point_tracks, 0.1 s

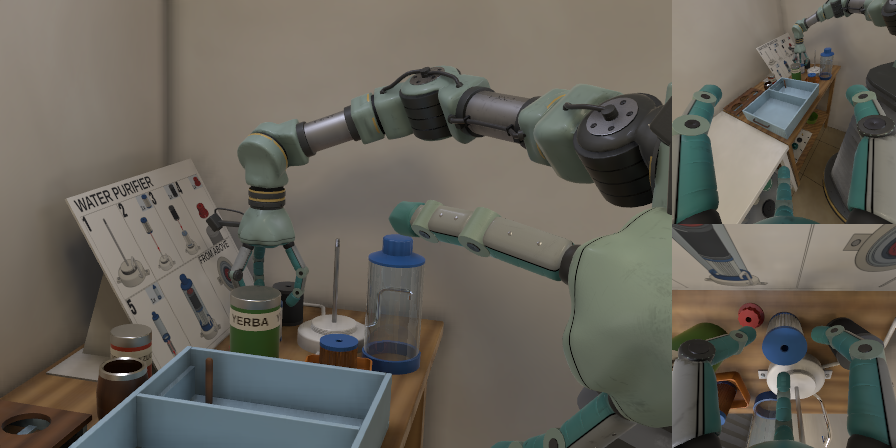R -116 117 1351, -4 97 22, 69 -14 71, 71, tips 0 -44 147, 38 22 147, -38 21 147. L 103 47 457, -38 6 92, 84 -39 37, 142, tips 0 82 147, 71 -41 147, -71 -41 147. Base. Camera 498, 4 -97 -22
0: (265.5, 222.8, 1.324)
1: (243.1, 299.3, 1.318)
2: (284.6, 288.3, 1.383)
3: (0.000, -0.044, 0.147)
4: (0.038, 0.022, 0.147)
5: (-0.038, 0.021, 0.147)
10: (686.2, 317.0, 0.346)
11: (622.3, 247.4, 0.487)
12: (401.1, 373.8, 0.427)
13: (0.000, 0.082, 0.147)
14: (0.071, -0.041, 0.147)
15: (-0.071, -0.041, 0.147)
base: (0.000, 0.000, 0.000)

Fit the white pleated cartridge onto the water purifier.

0: (265.6, 233.4, 1.329)
1: (248.0, 308.1, 1.332)
2: (279.3, 299.6, 1.380)
3: (0.000, -0.032, 0.147)
4: (0.027, 0.015, 0.147)
5: (-0.027, 0.015, 0.147)
10: (685.6, 317.2, 0.346)
11: (621.8, 247.6, 0.487)
12: (400.5, 373.6, 0.427)
